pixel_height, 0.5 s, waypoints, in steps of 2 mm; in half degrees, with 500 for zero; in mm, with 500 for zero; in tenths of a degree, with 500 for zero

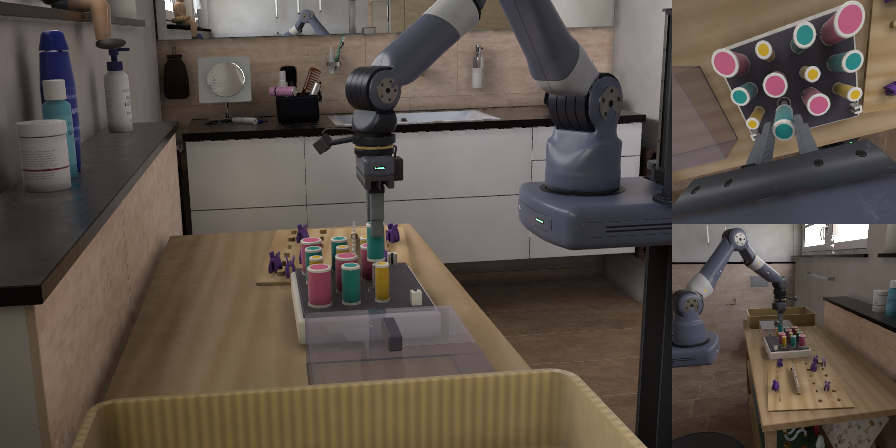R 56 313 1297, 0 100 1, -10 -1 100, 29. Base. Camera 1256, -1 23 97, 100 3 0

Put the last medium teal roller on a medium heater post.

R374231466500500500494 B500500500
